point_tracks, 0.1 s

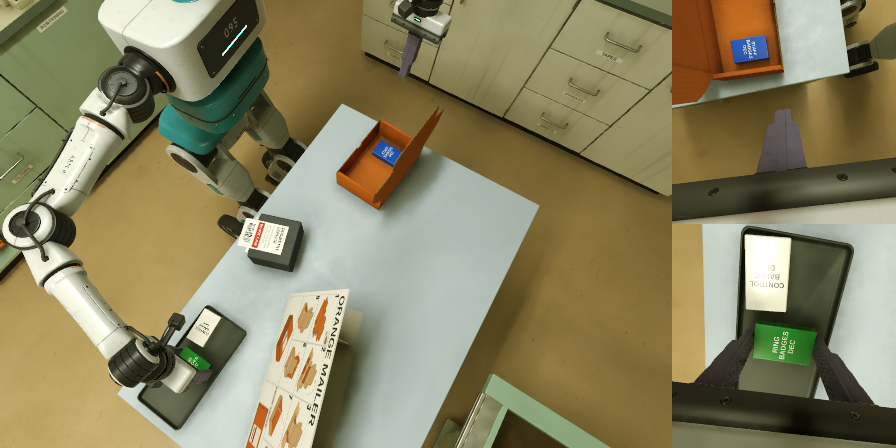R -341 330 869, 1 36 93, 84 50 -20, 79. L 182 -405 978, -11 50 86, -81 -54 21, 0. Base. Camera 955, -1 -35 -93
0: (168.6, 362.4, 0.757)
1: (174.8, 350.7, 0.879)
2: (206.8, 374.9, 0.859)
10: (417.3, 27.3, 0.874)
11: (400.5, 68.7, 0.980)
12: (406.9, 72.1, 0.975)
base: (0.000, 0.000, 0.000)

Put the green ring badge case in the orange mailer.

0: (167.5, 357.1, 0.737)
1: (175.4, 346.9, 0.859)
2: (205.5, 369.6, 0.840)
10: (417.3, 27.2, 0.874)
11: (400.5, 68.7, 0.980)
12: (406.9, 72.1, 0.976)
